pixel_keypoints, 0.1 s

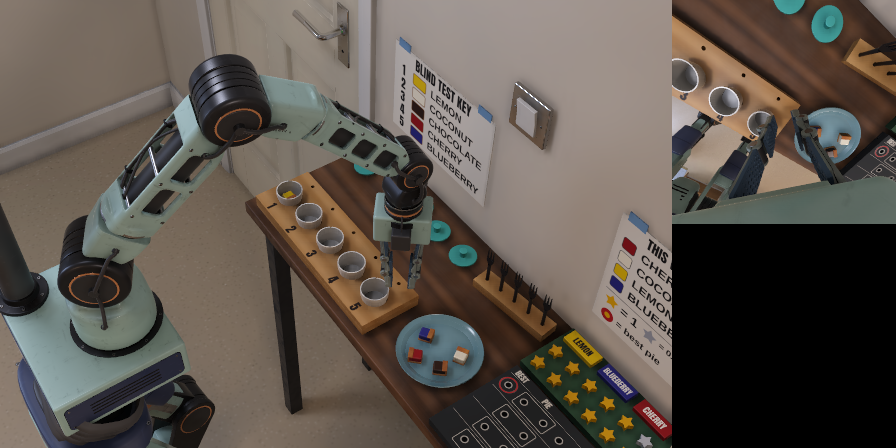R 115 92 1609, 2 67 75, 99 8 -10, 28. Base. Camera 2164, -2 -67 -74

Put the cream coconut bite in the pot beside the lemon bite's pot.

R586541486570604488596610485
